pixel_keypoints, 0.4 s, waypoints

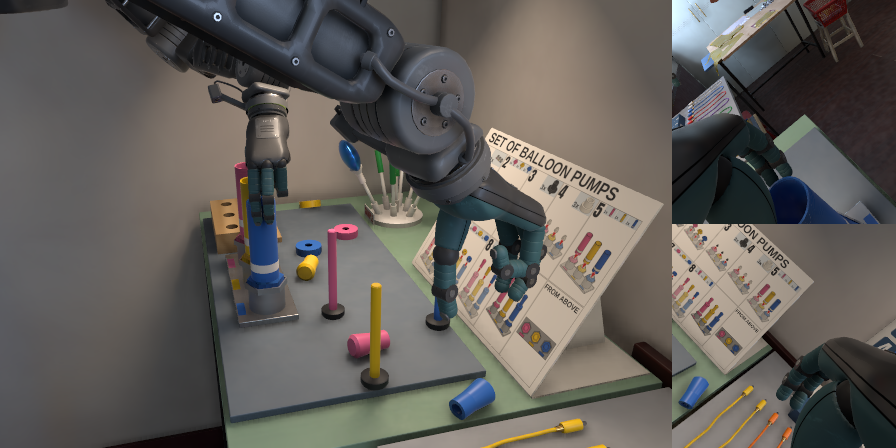R 134 64 544, 2 93 38, 86 -21 47, 59, tips 15 10 124, 24 84 125, 6 84 125, -10 40 66. L -113 -26 908, 1 92 39, -12 -39 91, 55, tips 15 -12 125, 23 -82 126, 6 -82 125, -10 -40 66. Base. Camera 1285, -1 -92 -38

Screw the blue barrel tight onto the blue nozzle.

R653417502608621499674586503t500500500r500500500 L422360501407466485447481515t500500500i500500500m500500500r500500500 B501500500
